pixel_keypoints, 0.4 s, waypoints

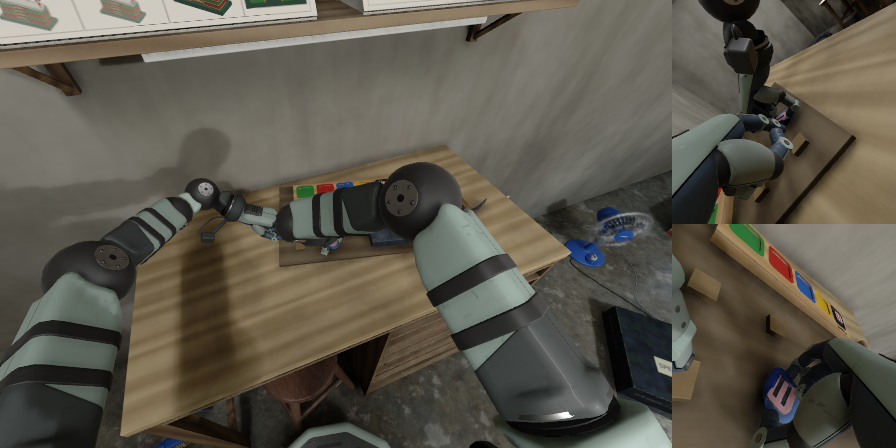R -10 50 731, 3 64 77, 44 -70 57, 21, tips 13 15 90, 14 61 91, 5 37 59, -8 34 52. L -152 39 706, 26 66 71, -96 21 16, 0, tips 27 -65 79, 24 -92 102, 5 -34 54, -8 -32 49. Base. Head -8 48. Camera 589, 0 -67 -75

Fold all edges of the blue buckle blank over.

R493481500493534502498519498t500501500i500499500m500500499r500501498 L418472500436523499443520499t500500500i501500500m500500501r500500500 B500500500
